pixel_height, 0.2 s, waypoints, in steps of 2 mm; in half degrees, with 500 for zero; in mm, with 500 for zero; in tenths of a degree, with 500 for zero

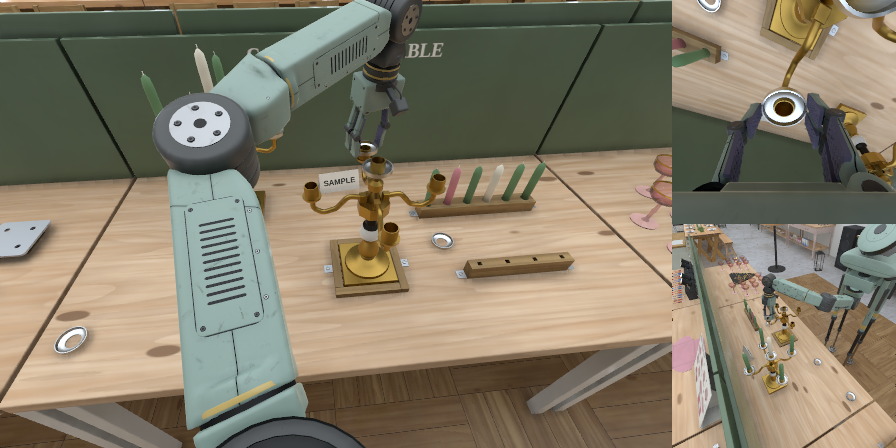R 67 341 605, -9 99 14, -88 -1 -47, 56. Base. Camera 1353, 0 70 71, 100 0 0

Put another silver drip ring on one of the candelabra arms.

R365143504500500500496 B500500500
